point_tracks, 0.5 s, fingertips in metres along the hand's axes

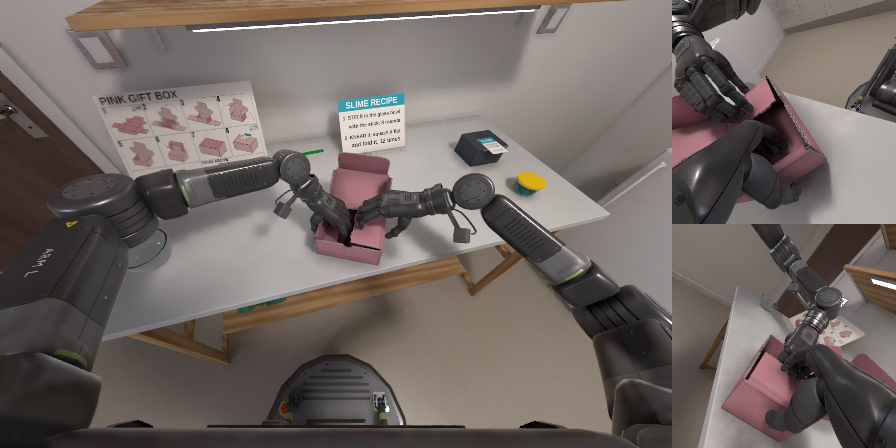R 100 14 562, -35 53 78, -92 -35 -17, 61, tips 15 9 125, 21 85 125, 4 86 125, -13 86 122, -28 87 109. L -20 29 624, -10 59 80, -97 -24 6, 52, tips 15 -13 124, 21 -81 126, 4 -80 125, -13 -81 121, -27 -83 109. Base. Head 0 48. Camera 1331, 0 -61 -79
0: (402.7, 199.3, 0.469)
1: (389.2, 234.1, 0.569)
2: (360.3, 222.8, 0.555)
3 thumb: (0.015, 0.009, 0.125)
4 index: (0.021, 0.085, 0.125)
5 middle: (0.004, 0.086, 0.125)
6 ring: (-0.013, 0.086, 0.122)
7 little: (-0.028, 0.087, 0.109)
10: (331.5, 205.0, 0.528)
11: (315.3, 230.2, 0.626)
12: (340.3, 236.5, 0.622)
13 thumb: (0.015, -0.013, 0.124)
14 index: (0.021, -0.081, 0.126)
15 middle: (0.004, -0.080, 0.125)
16 ring: (-0.013, -0.081, 0.121)
17 little: (-0.027, -0.083, 0.109)
base: (0.000, 0.000, 0.000)
head: (0.002, 0.830)

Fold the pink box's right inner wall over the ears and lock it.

0: (397.9, 204.8, 0.482)
1: (387.5, 237.5, 0.581)
2: (362.1, 227.8, 0.575)
3 thumb: (0.015, 0.014, 0.125)
4 index: (0.021, 0.078, 0.125)
5 middle: (0.004, 0.081, 0.125)
6 ring: (-0.013, 0.079, 0.122)
7 little: (-0.028, 0.080, 0.109)
10: (332.0, 209.6, 0.539)
11: (313.7, 233.0, 0.635)
12: (339.8, 240.1, 0.633)
14 index: (0.020, -0.090, 0.126)
15 middle: (0.004, -0.080, 0.126)
head: (0.004, 0.832)
